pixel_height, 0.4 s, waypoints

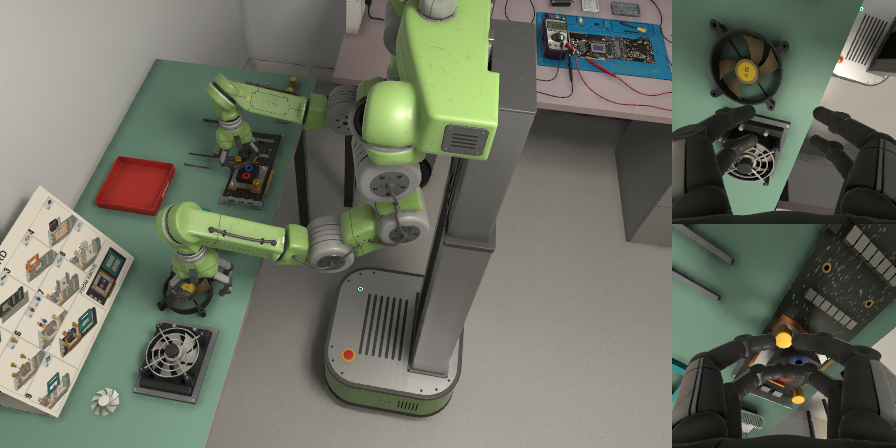R -272 1254 1096, 3 100 -6, 91 0 41, 14, tips 18 -15 130, 18 15 130, -18 5 130, -18 -7 129. L -301 1180 659, 0 100 0, 100 0 6, 61, tips 18 38 141, 18 -38 140, -18 -39 140, -18 39 140. Base. Camera 1295, 0 82 58, 100 0 0

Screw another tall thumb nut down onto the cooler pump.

R234163040499606500486t500503499i500494497m500496497r500504499 L204286114500500500501t500500500i500500500m500500500r500500500 B500500500
